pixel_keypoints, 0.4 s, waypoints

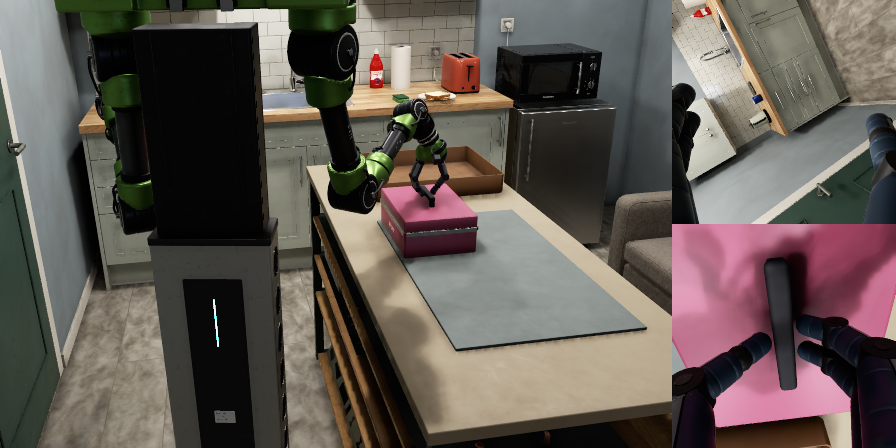R 265 -99 2016, -5 93 38, -98 2 -18, 19, tips 0 -18 144, 12 18 146, -12 18 146. L -571 -249 2019, 15 8 98, -45 89 0, 126, tips 0 75 145, 12 -74 147, -12 -74 147. Base. Camera 827, -2 -93 -38

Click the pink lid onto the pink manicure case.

R594375494598436494582436493t500497502i500502500m500503500 L285358500293404500315337500 B500500500
